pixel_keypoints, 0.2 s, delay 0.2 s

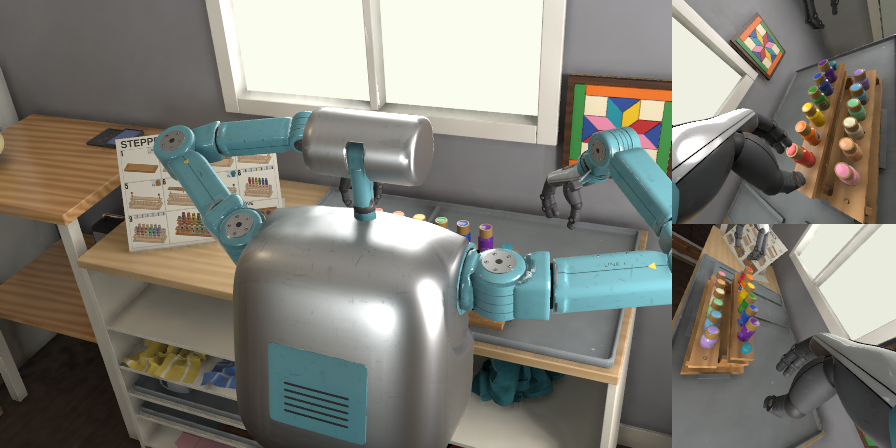R 458 -14 1536, 10 84 53, -43 -44 79, 40, tips 15 19 124, 24 74 125, 7 75 126. L 57 -50 1683, 10 84 53, -88 32 -35, 40, tips 15 -20 124, 24 -74 125, 7 -74 125. Base. Camera 1082, -10 -84 -53

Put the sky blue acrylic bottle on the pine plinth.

R727410500732497501714480498t500500500m500500500 L485374534481451532499439533t500500500i500500500m500500500 B500500500
